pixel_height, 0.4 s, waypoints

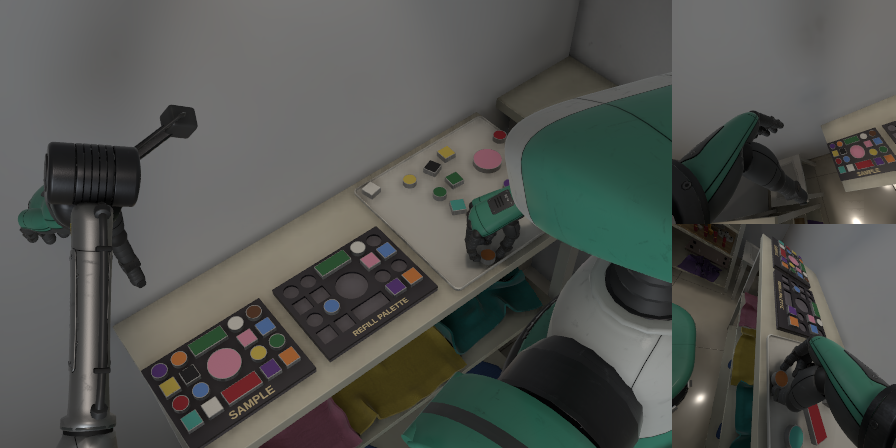R 189 1075 817, 0 100 0, -99 0 -16, 14, tips 15 26 124, 15 67 125, 6 43 74, -10 40 66, -21 39 59. L -294 627 506, 0 100 0, 74 0 -67, 96, tips 15 12 123, 21 -106 124, 4 -106 125, -13 -107 122, -28 -104 102. Base. Camera 1096, -5 77 64, 100 7 0

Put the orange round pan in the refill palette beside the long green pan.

R488251026499501501486t501508498i501490498m500500496r500500496l501500497 L102247469500500500500 B500500500
